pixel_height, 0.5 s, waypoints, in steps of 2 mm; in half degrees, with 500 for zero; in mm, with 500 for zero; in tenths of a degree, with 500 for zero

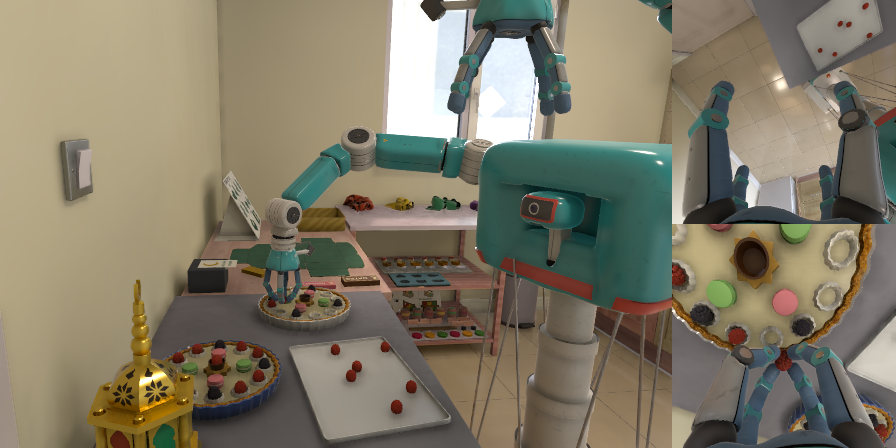R -123 432 1103, -1 100 0, -4 0 -100, 16, tips 0 -15 123, 14 0 123, 0 14 123, -16 0 123. L 190 -24 544, 0 100 0, -48 0 88, 126, tips 0 73 123, 73 0 123, 0 -73 123, -73 0 123. Base. Camera 1272, 1 21 98, 100 -2 0

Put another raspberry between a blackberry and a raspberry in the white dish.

R279296416500500500485t500503498i494500497m500494497r505500498 L504103648
